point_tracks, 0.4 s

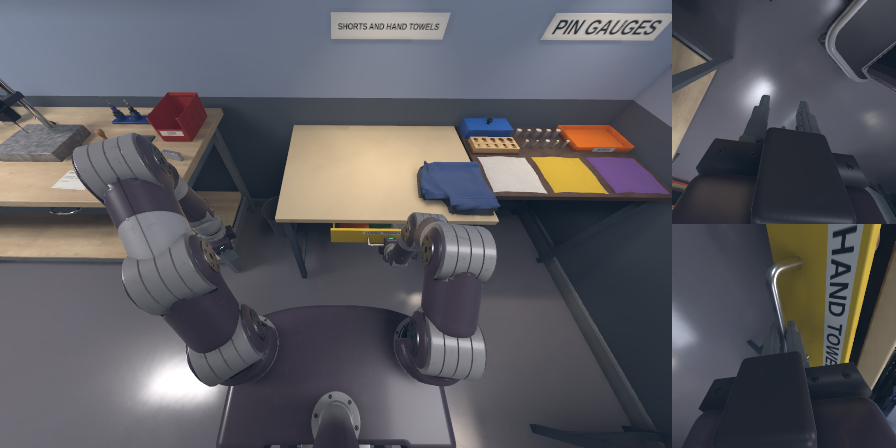R 224 95 1013, 1 -11 99, 0 -99 -11, 12. L -364 94 775, -1 55 83, 50 73 -48, 40. Base. Head 0 56. Camera 1594, 0 -56 -83
0: (390.8, 250.2, 0.894)
1: (384.4, 247.5, 1.015)
2: (384.6, 240.6, 1.011)
10: (214.5, 232.3, 0.675)
11: (232.3, 257.1, 0.761)
12: (227.6, 243.5, 0.789)
base: (0.000, 0.000, 0.000)
head: (0.002, 0.979)

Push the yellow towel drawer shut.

0: (389.6, 245.3, 0.909)
1: (383.7, 240.3, 1.029)
2: (383.9, 236.0, 1.025)
10: (214.6, 232.1, 0.676)
11: (232.3, 256.9, 0.762)
12: (227.6, 243.4, 0.790)
